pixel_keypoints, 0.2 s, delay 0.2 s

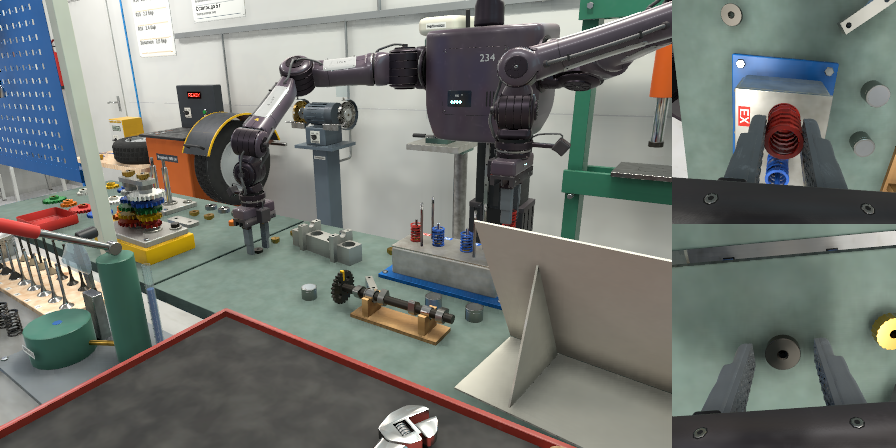R -211 62 1346, 5 95 32, 61 -28 74, 45. L 351 -18 1003, 5 95 32, -61 29 -74, 26. Base. Camera 1360, -5 -95 -32

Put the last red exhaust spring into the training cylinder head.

R417469500 L659403520654491530658487510 B500500500
